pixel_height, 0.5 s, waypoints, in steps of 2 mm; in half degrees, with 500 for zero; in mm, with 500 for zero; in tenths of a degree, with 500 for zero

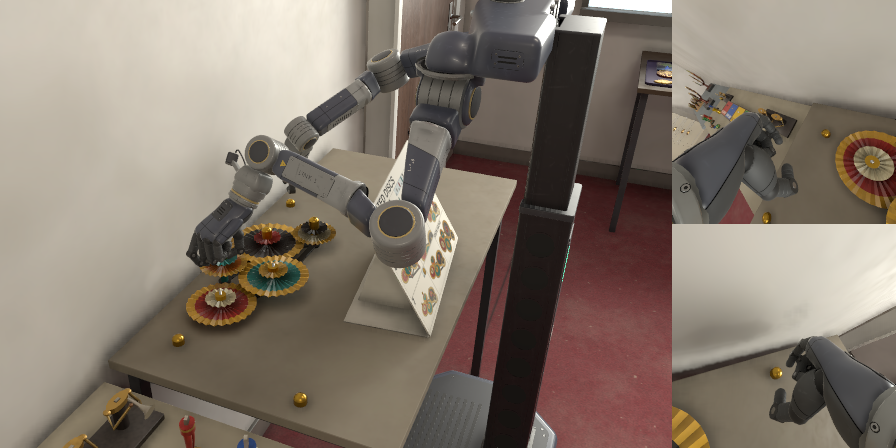R -133 859 1666, 0 100 0, -29 0 96, 22, tips 16 21 106, 17 73 108, 7 43 74, -10 40 66, -22 39 59. L -228 732 1101, 1 100 0, 83 0 56, 19, tips 16 -23 107, 17 -71 108, 6 -43 74, -10 -40 66, -21 -39 59. Base. Camera 1735, 0 50 86, 100 0 0

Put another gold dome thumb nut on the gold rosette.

R291186430500505500501t499500500i500500500m500500500r500500499l500500499 L218262502t500500500i500499500m500499499r500500500l501500499 B500500500
